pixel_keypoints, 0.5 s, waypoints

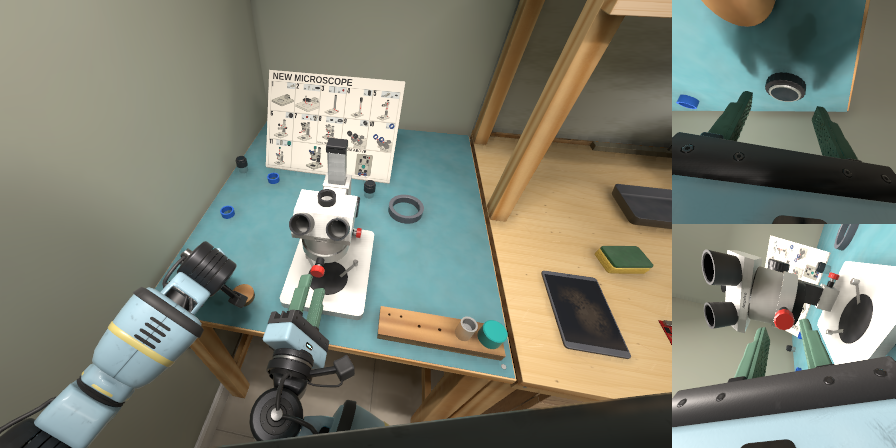R -43 117 563, 18 -73 66, 46 66 60, 36. L -311 124 699, -46 23 85, -66 56 -51, 71. Base. Head -6 47. Camera 647, 0 -68 -73

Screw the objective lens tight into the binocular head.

L364577560342603554376566550 B500500500
